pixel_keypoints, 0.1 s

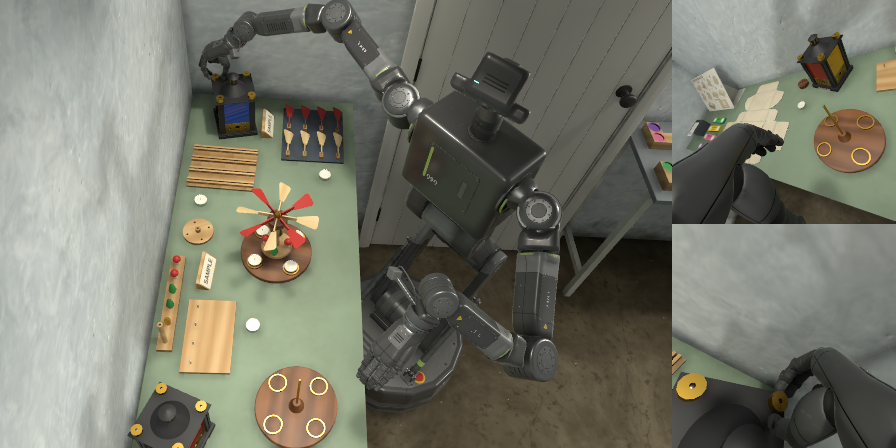R -388 -482 1941, -10 57 81, -99 -14 -2, 27, tips 14 26 124, 23 67 125, 6 68 125, -10 40 63, -21 39 57. L 99 298 1319, -10 57 81, 74 -51 45, 96, tips 15 12 123, 21 -106 124, 4 -106 125, -13 -107 122, -28 -104 102. Base. Camera 1521, 10 -57 -81

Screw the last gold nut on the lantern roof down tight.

R378232500386277501374277499t501504500i500497501m501496500r500500503l500500502 L553666500 B500500500
